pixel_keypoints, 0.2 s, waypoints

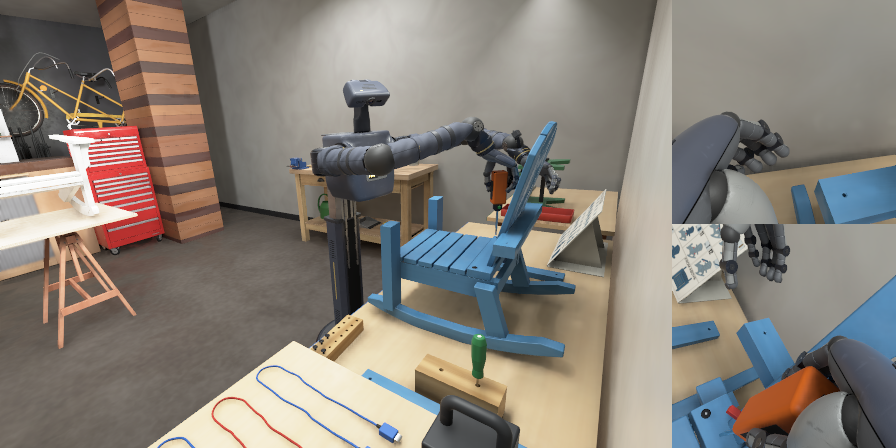R 538 -118 1083, 7 95 30, 99 -4 -10, 35, tips 26 21 124, 19 72 125, 3 71 125, -13 63 121, -28 67 109. L 715 -130 1164, -30 91 -28, -83 -11 55, 69, tips 15 -5 125, 21 -89 126, 4 -89 125, -13 -89 122, -27 -88 110. Base. Camera 664, -7 -95 -30

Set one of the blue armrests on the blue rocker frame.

R662391472651448476665448472t494527492i500485496m501491497r500499499l500500500 L703401500683443502716445497t500501500i500500500m500500500r500500500l499497499
